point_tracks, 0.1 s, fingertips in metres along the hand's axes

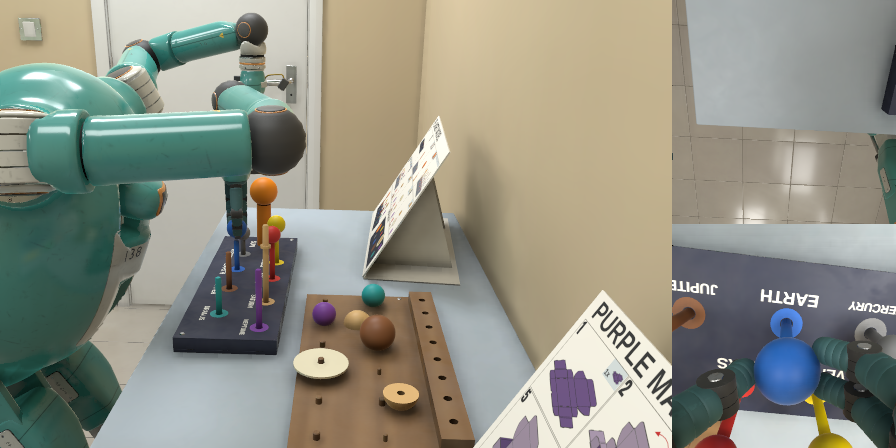R -186 4 1223, -2 95 32, -15 -32 94, 30, tips 0 -23 145, 12 24 146, -12 23 146. L -193 -211 1516, -3 95 32, -1 32 -95, 126, tips 0 75 145, 12 -74 147, -12 -74 147. Base. Camera 508, 3 -95 -32
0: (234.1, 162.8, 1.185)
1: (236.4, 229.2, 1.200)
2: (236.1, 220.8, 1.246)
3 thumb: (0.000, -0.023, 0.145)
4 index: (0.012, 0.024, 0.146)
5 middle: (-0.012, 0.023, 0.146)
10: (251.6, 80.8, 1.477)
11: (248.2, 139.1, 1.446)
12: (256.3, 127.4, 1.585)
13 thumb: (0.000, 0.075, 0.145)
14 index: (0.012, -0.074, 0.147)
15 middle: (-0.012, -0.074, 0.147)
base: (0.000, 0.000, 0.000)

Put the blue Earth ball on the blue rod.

0: (233.2, 165.2, 1.186)
1: (235.4, 230.2, 1.208)
2: (235.2, 224.2, 1.241)
3 thumb: (0.000, -0.013, 0.141)
4 index: (0.012, 0.014, 0.144)
5 middle: (-0.012, 0.015, 0.144)
10: (251.6, 80.8, 1.477)
11: (248.2, 139.1, 1.446)
12: (256.3, 127.3, 1.585)
